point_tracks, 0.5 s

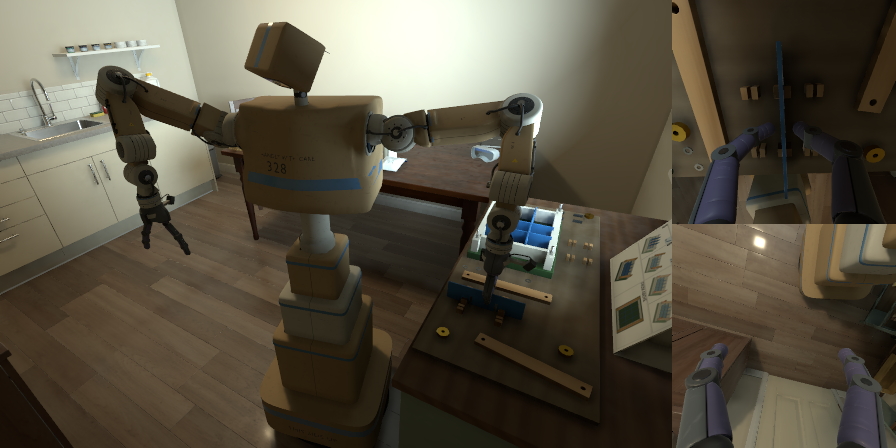R -510 71 1080, 6 87 49, 95 10 -29, 126, tips 0 -74 146, 0 74 147. L 402 186 944, 6 87 49, -53 45 -72, 20, tips 0 19 146, 0 -18 146. Base. Camera 713, -6 -87 -49
0: (153.0, 211.5, 1.021)
1: (145.9, 243.9, 1.101)
2: (185.6, 249.7, 1.059)
3: (0.000, -0.074, 0.146)
4: (0.000, 0.074, 0.147)
10: (495.2, 256.4, 0.885)
11: (486.2, 298.5, 0.930)
12: (489.6, 289.5, 0.959)
13: (0.000, 0.019, 0.146)
14: (0.000, -0.018, 0.146)
base: (0.000, 0.000, 0.000)

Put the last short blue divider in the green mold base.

0: (153.1, 211.5, 1.021)
1: (146.0, 243.9, 1.101)
2: (185.7, 249.6, 1.059)
10: (495.2, 256.4, 0.885)
11: (486.7, 296.9, 0.935)
12: (489.0, 290.9, 0.954)
13: (0.000, 0.012, 0.146)
14: (0.000, -0.011, 0.146)
